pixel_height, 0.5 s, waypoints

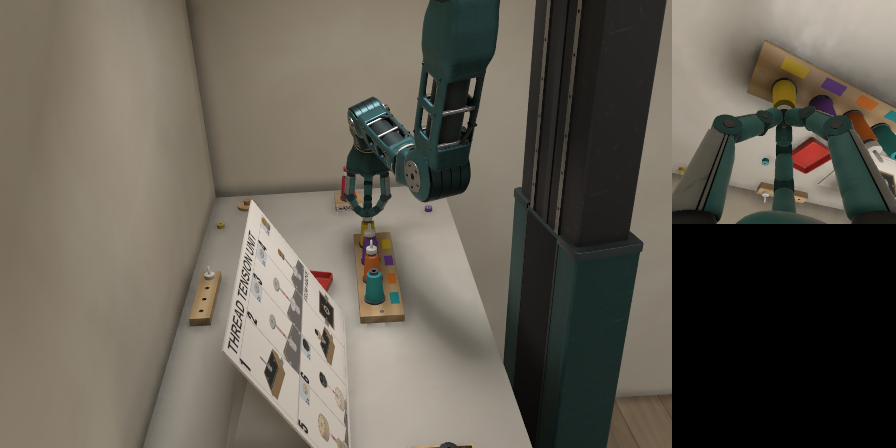R 27 714 1367, -5 100 -2, -7 -2 -100, 5, tips 0 -11 152, 9 5 151, -10 6 152. Base. Camera 822, -3 48 88, 100 6 0

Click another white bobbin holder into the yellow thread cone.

R367209106500500500513t500496500i508504501m496502500
